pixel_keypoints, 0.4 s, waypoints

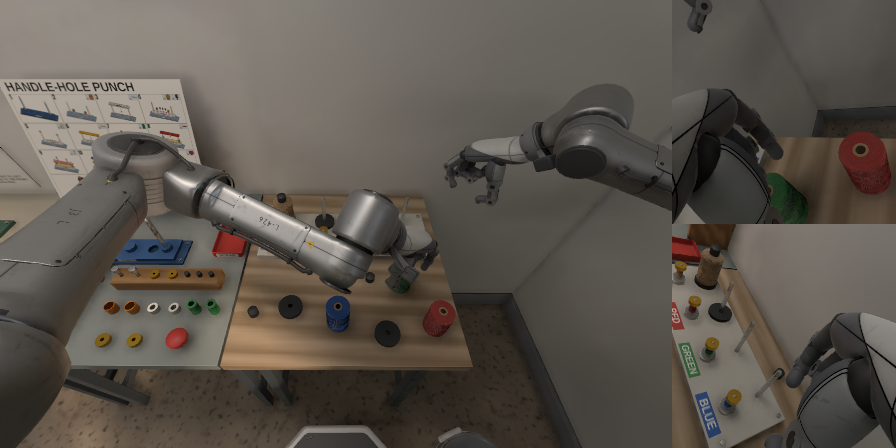R 272 -65 596, -6 69 72, -64 -59 50, 28, tips 15 20 123, 17 81 124, 7 47 80, -11 43 71. L 153 106 574, 6 74 67, -81 44 -40, 42, tips 12 -11 130, 16 -91 131, 7 -47 80, -11 -43 71. Base. Head 0 48. Camera 648, 0 -67 -75

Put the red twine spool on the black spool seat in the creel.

R693400473677483479651463483t500500500i499500500m500500500r500500500 L619558507596628503617601506t500501500i500501500m499500500r500500499 B500500500
